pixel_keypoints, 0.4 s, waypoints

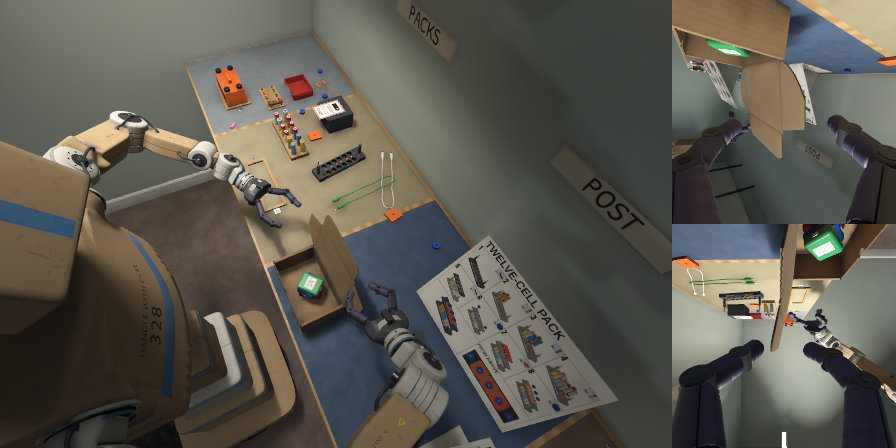R 62 159 789, -39 -48 78, -91 32 -26, 38, tips 0 -28 146, 0 27 147. L -147 -31 1011, 80 60 -3, 50 -63 59, 83, tips 0 50 146, 0 -50 147. Base. Camera 1869, 3 -50 -86

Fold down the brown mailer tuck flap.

R551635519533577513517588519t500507500i500493499 L424446517464462506445492504t500500500i500500500 B500499500
